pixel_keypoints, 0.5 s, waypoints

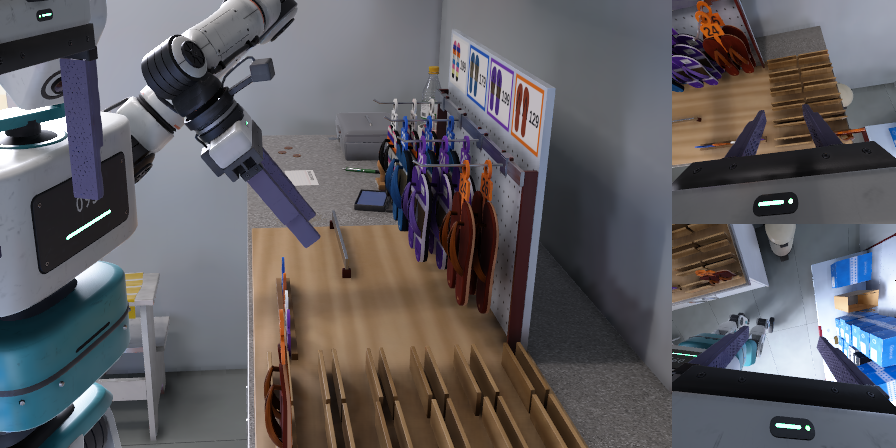R -234 -11 651, -1 93 36, -28 34 -90, 128. L -40 0 1079, 59 72 35, 10 37 -92, 68. Base. Camera 1572, 1 -93 -36

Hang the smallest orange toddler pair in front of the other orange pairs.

R186251500256437500146529500 L357531378428665376427612386 B500500500
